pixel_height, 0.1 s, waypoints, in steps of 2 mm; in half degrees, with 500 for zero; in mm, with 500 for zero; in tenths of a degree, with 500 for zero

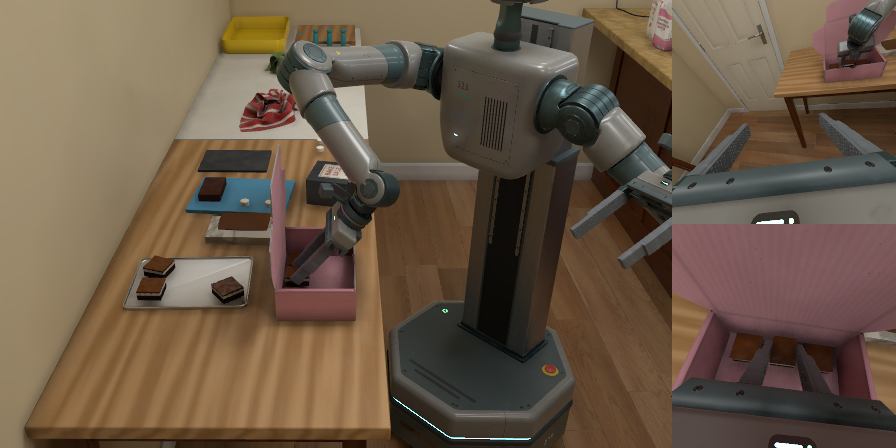R -85 848 1245, -64 76 1, 1 0 100, 44. L 467 661 1048, -80 50 -32, -28 15 95, 128. Base. Camera 1708, 0 51 86, 100 1 0

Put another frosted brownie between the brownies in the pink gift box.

R299276422500499499499 L600243524500500500500 B500500501
